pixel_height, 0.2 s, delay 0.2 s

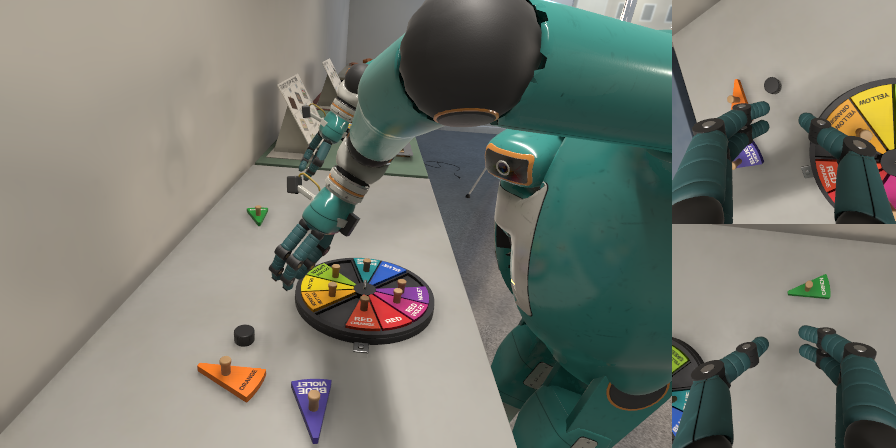R -49 311 990, -47 88 -5, -10 1 100, 32, tips 0 -25 145, 12 24 146, -12 24 146. L -47 347 582, -45 89 -5, 44 28 85, 31, tips 0 25 145, 12 -23 146, -12 -24 146. Base. Camera 460, 2 41 91, 100 -5 0

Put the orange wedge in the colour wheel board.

R307170148500500500501t500500500i500501500m500500500 L249297111500415499501t500500500i500500499m500500500 B500500500
